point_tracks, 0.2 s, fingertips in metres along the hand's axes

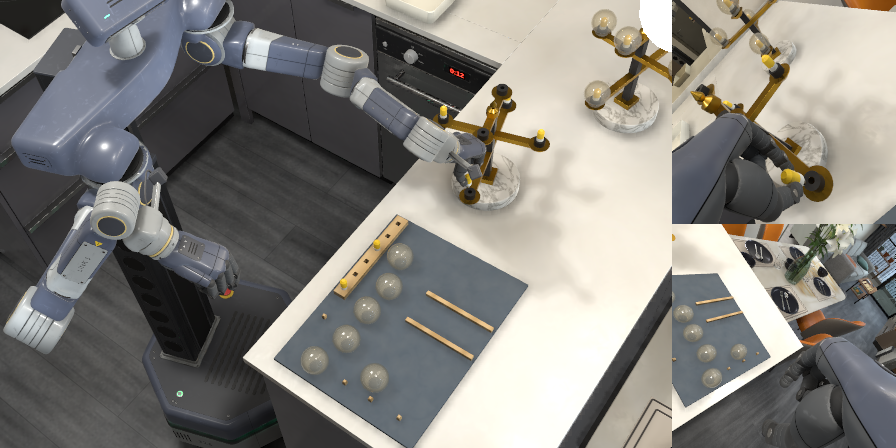R -204 100 1444, 7 59 80, 98 9 -15, 24, tips 15 20 125, 15 74 126, 6 44 75, -10 40 66, -21 40 59. L 281 -101 1816, 8 57 82, -73 59 -34, 4, tips 18 -33 124, 17 -59 126, 6 -45 62, -10 -43 56, -22 -42 51. Base. Camera 1614, -8 -59 -80
0: (200.5, 241.2, 1.348)
1: (202.2, 280.6, 1.448)
2: (227.1, 283.2, 1.441)
3 thumb: (0.015, 0.020, 0.125)
4 index: (0.015, 0.074, 0.126)
5 middle: (0.006, 0.044, 0.075)
6 ring: (-0.010, 0.040, 0.066)
7 little: (-0.021, 0.040, 0.059)
10: (469.3, 139.1, 1.718)
11: (463.0, 178.9, 1.812)
12: (470.4, 172.6, 1.820)
13 thumb: (0.018, -0.033, 0.124)
14 index: (0.017, -0.059, 0.126)
15 middle: (0.006, -0.045, 0.062)
16 ring: (-0.010, -0.043, 0.056)
17 little: (-0.022, -0.042, 0.051)
base: (0.000, 0.000, 0.000)

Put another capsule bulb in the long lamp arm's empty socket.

0: (200.6, 241.6, 1.348)
1: (202.3, 280.9, 1.448)
2: (227.2, 283.4, 1.441)
3 thumb: (0.016, 0.020, 0.124)
4 index: (0.014, 0.074, 0.126)
10: (471.6, 143.7, 1.725)
11: (465.9, 182.0, 1.820)
12: (472.2, 176.6, 1.827)
13 thumb: (0.019, -0.048, 0.119)
14 index: (0.018, -0.044, 0.121)
16 ring: (-0.010, -0.044, 0.056)
17 little: (-0.021, -0.041, 0.051)
